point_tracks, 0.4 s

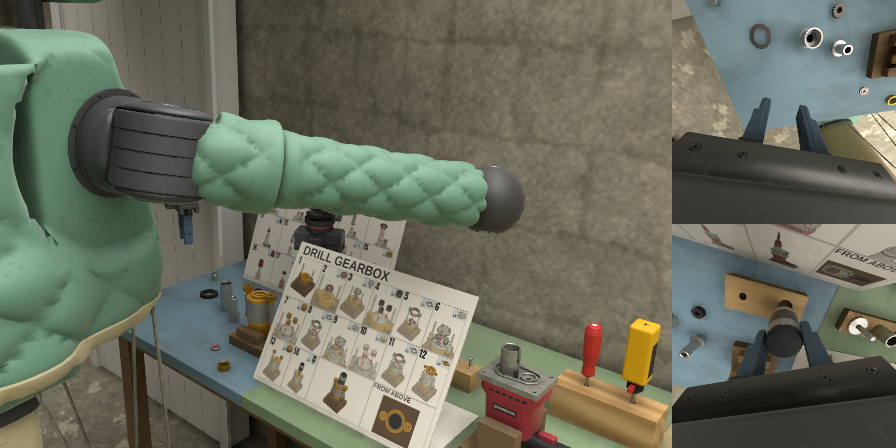R -39 127 1628, -1 95 32, 97 9 -22, 41. L -364 30 1679, -1 95 31, 41 29 -86, 34. Base. Camera 762, 1 -95 -32
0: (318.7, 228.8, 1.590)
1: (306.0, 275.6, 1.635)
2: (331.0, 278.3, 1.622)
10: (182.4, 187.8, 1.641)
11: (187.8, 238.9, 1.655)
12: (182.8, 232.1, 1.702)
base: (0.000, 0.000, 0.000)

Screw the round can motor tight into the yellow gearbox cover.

0: (294.3, 207.9, 1.534)
1: (283.5, 258.5, 1.570)
2: (306.0, 258.1, 1.574)
10: (182.1, 187.6, 1.640)
11: (187.6, 238.7, 1.655)
12: (182.5, 231.9, 1.701)
